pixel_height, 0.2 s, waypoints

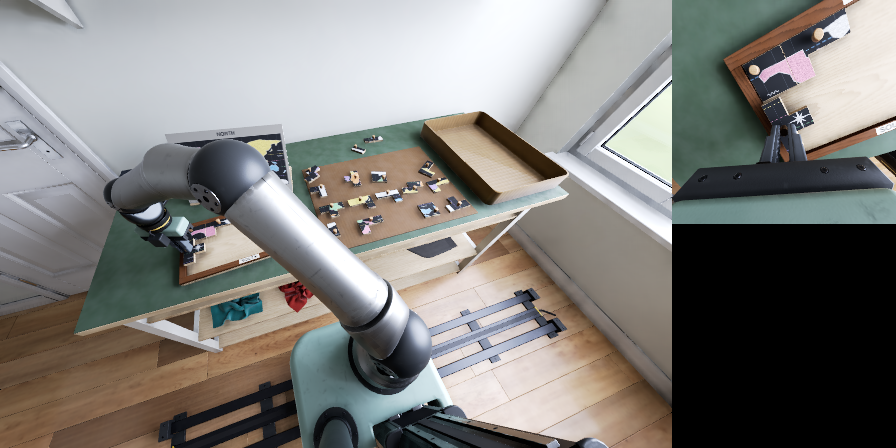R -448 575 339, 0 100 0, 100 0 1, 10. Base. Camera 631, 0 80 59, 100 0 0

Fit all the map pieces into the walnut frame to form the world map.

R185247053500500500490
